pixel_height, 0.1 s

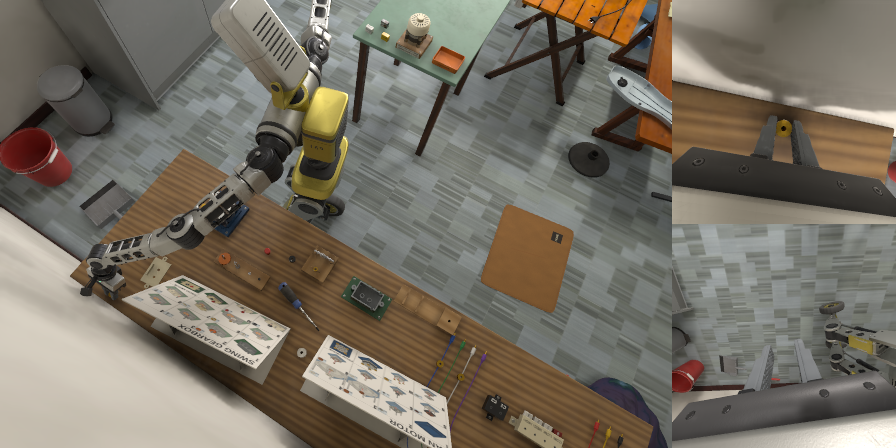R -300 1233 1284, 0 100 0, 93 0 -36, 30. L -717 1376 290, -22 91 -34, -85 0 53, 21. Base. Camera 1394, 3 93 37, 100 -3 0

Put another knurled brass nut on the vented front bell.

L109292031500500500479
